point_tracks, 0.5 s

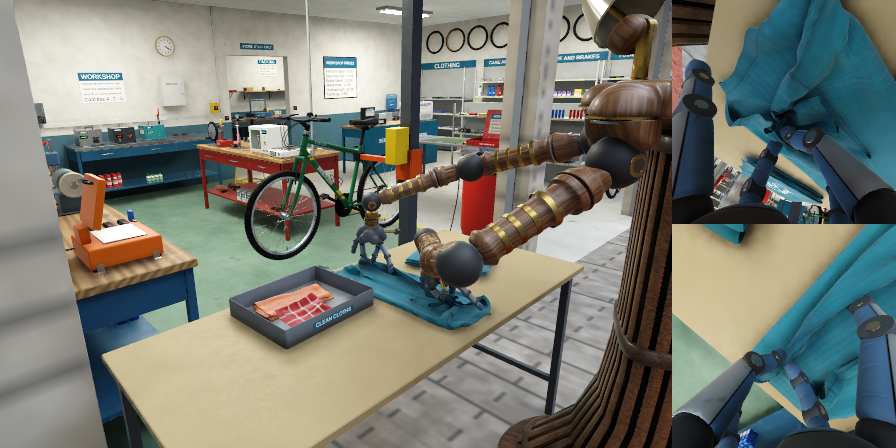R 157 160 1997, 4 89 45, -75 32 -58, 1, tips 0 -8 181, 116 0 177, 0 12 180, -116 0 177. L 406 258 1622, 40 73 56, -64 66 -40, 0, tips 0 6 179, 129 0 171, -1 -14 181, -116 0 177. Base. Camera 789, -3 -96 -29
0: (370.5, 235.3, 1.943)
1: (372.2, 258.3, 2.003)
2: (368.9, 260.0, 1.991)
3: (0.000, -0.008, 0.181)
4: (0.116, 0.000, 0.177)
5: (0.000, 0.012, 0.180)
6: (-0.116, 0.000, 0.177)
10: (438.9, 272.6, 1.555)
11: (446.3, 296.7, 1.618)
12: (449.4, 292.7, 1.626)
13: (0.000, 0.006, 0.179)
14: (0.129, 0.000, 0.171)
15: (-0.001, -0.014, 0.181)
16: (-0.116, 0.000, 0.177)
base: (0.000, 0.000, 0.000)

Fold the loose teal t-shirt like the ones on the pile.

0: (370.6, 235.4, 1.943)
1: (372.1, 258.4, 2.003)
2: (368.9, 260.0, 1.991)
3: (0.000, 0.026, 0.156)
4: (0.115, 0.000, 0.177)
5: (0.000, -0.032, 0.144)
6: (-0.115, 0.000, 0.177)
10: (438.4, 273.6, 1.554)
11: (445.9, 297.7, 1.618)
12: (448.9, 293.7, 1.626)
13: (0.000, -0.025, 0.156)
14: (0.129, 0.000, 0.170)
15: (0.000, 0.033, 0.143)
16: (-0.115, 0.000, 0.177)
